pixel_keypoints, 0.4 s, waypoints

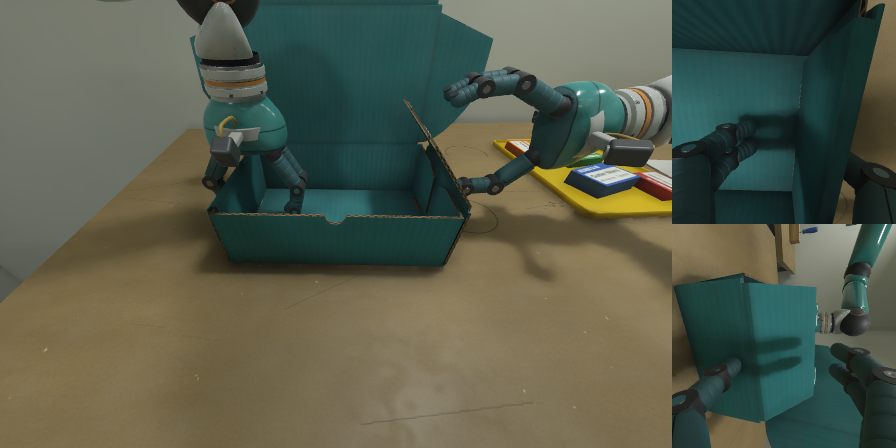R 140 -89 293, -98 13 15, -19 -75 -63, 91, tips 0 -53 146, 12 55 148, -12 55 148. L -103 -22 360, -2 77 64, -100 -3 1, 55, tips 0 37 145, 12 -36 146, -12 -35 146. Base. Head 0 40. Camera 235, 0 -77 -64

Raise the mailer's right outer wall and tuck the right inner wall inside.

R730360518612441501620326540t500509500i500492500m500492500 L413361524399483517457487521t500500500i500491501m500491501
